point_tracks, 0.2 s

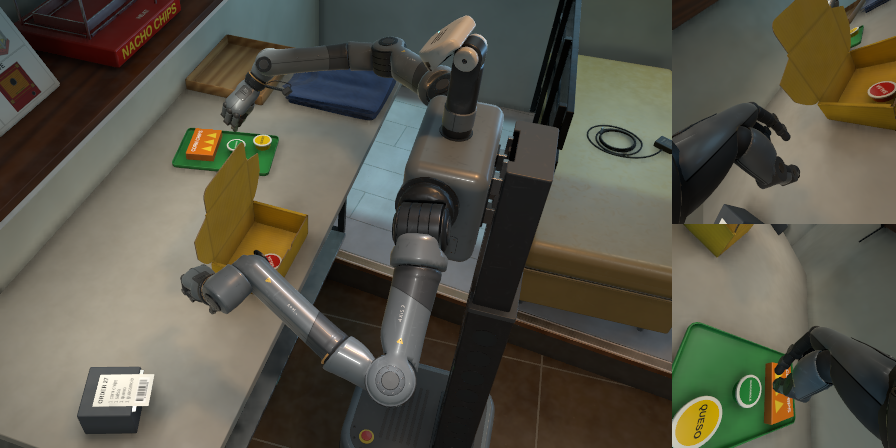R -299 -297 2016, -30 51 80, -61 54 -58, 0, tips 17 35 124, 24 56 125, 6 44 75, -13 40 67. L -287 165 1487, -14 60 78, 61 68 -41, 24, tips 17 -18 124, 26 -74 125, 6 -44 75, -13 -41 67. Base. Camera 2205, 2 -71 -70
0: (242.8, 97.1, 1.920)
1: (237.4, 122.2, 2.022)
2: (232.7, 125.2, 2.011)
3: (0.017, 0.035, 0.124)
4: (0.024, 0.056, 0.125)
5: (0.006, 0.044, 0.075)
6: (-0.013, 0.040, 0.067)
10: (204.3, 268.0, 1.393)
11: (210.2, 305.3, 1.478)
12: (199.6, 290.7, 1.496)
13: (0.017, -0.018, 0.124)
14: (0.026, -0.074, 0.125)
15: (0.006, -0.044, 0.075)
16: (-0.013, -0.041, 0.067)
base: (0.000, 0.000, 0.000)

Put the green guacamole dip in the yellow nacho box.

0: (242.8, 97.1, 1.920)
1: (237.4, 122.1, 2.022)
2: (232.6, 125.3, 2.011)
3: (0.017, 0.039, 0.124)
4: (0.024, 0.052, 0.125)
6: (-0.013, 0.041, 0.067)
10: (204.2, 268.0, 1.393)
11: (210.1, 305.2, 1.478)
12: (199.5, 290.8, 1.496)
